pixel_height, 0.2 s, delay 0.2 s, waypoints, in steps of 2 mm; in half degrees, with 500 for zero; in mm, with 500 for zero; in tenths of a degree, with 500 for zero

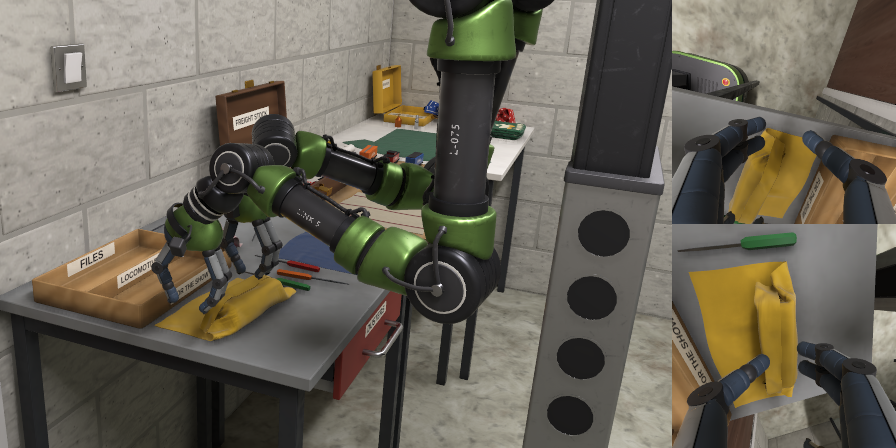R -125 491 1164, 11 99 -6, 87 -13 -47, 30, tips 0 -24 146, 12 23 147, -12 23 147. L -205 485 1016, -6 100 1, -98 -6 21, 40, tips 0 29 146, 12 -28 147, -12 -28 147. Base. Camera 1381, 2 33 94, 100 -5 0

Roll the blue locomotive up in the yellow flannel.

R243266445493500489499t500500500i500500500m500500500 L184296448499499494499t500500500i500500500m500500500 B500500500
